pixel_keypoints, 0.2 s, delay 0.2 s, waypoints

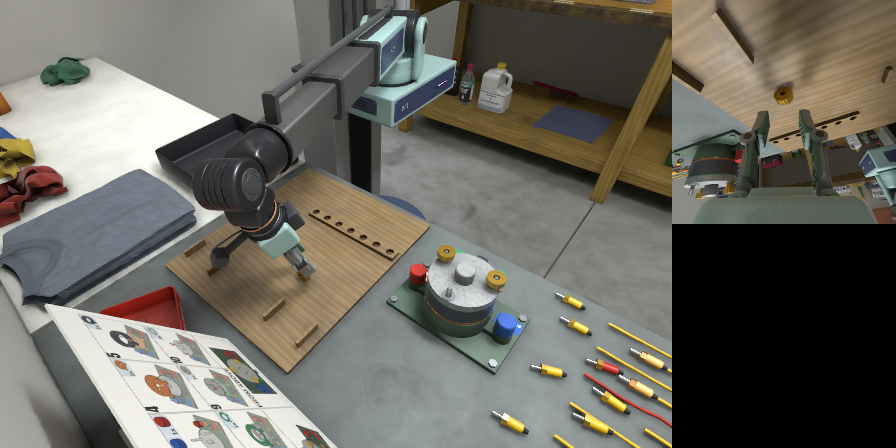R -61 61 692, 34 49 80, -46 -66 60, 38. Camera 581, -6 -73 -68

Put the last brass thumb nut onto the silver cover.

R427515516471571516451546513
